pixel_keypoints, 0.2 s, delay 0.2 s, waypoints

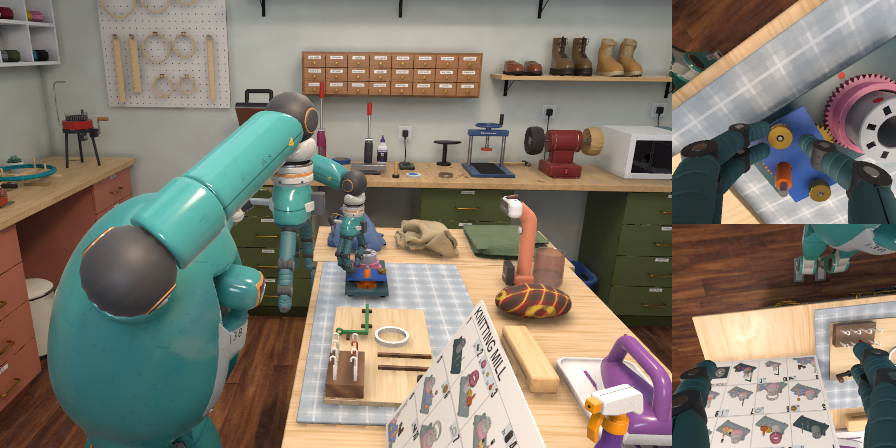R -62 81 804, 0 95 31, 9 -30 95, 126, tips 0 -75 146, 12 74 147, -12 74 147. L 47 113 1539, -1 95 30, 61 -24 76, 26, tips 0 23 145, 12 -21 146, -12 -21 146. Base. Camera 1540, 1 -95 -30

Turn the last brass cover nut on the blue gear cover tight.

R456463501 L515502501513558502517565502t500499500i500501500m500500500 B500500500
